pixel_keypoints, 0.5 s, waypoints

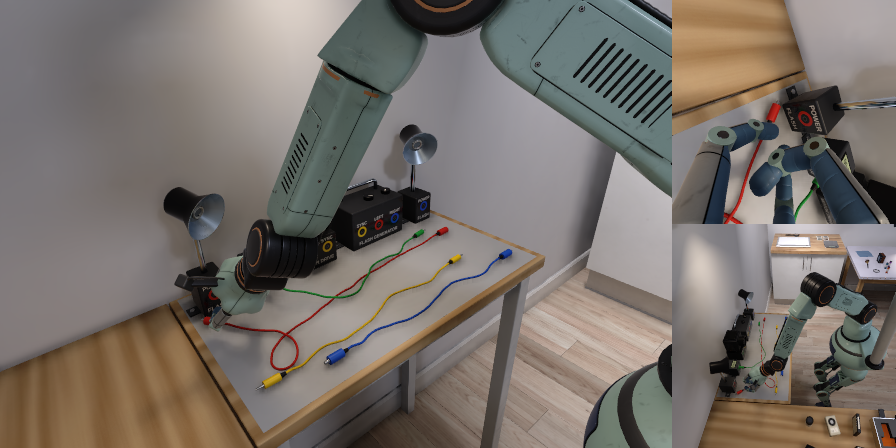R -198 139 710, -51 42 75, 28 -74 61, 24, tips 0 -15 140, -18 -11 95, -21 12 146. Base. Camera 494, -6 -89 -46

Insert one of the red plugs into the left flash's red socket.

R403598568370655537377619543t500500500i500500500m500500500 B500500500
